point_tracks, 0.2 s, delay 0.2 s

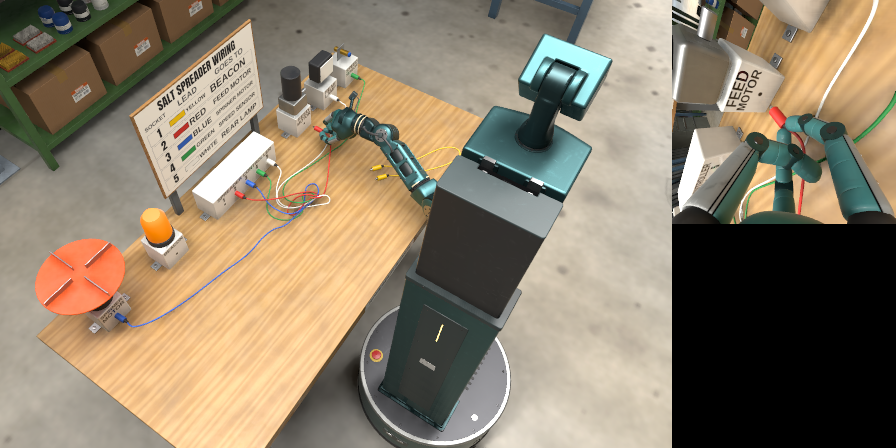R -38 -294 1743, -61 5 79, 57 72 39, 17, tips 0 29 104, 10 6 151, -9 5 151. Base. Camera 1320, 0 -56 -83
0: (346.7, 122.3, 1.648)
1: (319.5, 125.1, 1.736)
2: (326.3, 134.3, 1.750)
3: (0.000, 0.029, 0.104)
4: (0.010, 0.006, 0.151)
5: (-0.009, 0.005, 0.151)
base: (0.000, 0.000, 0.000)

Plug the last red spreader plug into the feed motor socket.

0: (345.2, 121.1, 1.649)
1: (319.6, 126.4, 1.740)
2: (323.7, 131.8, 1.749)
4: (-0.001, 0.000, 0.146)
5: (0.002, -0.001, 0.144)
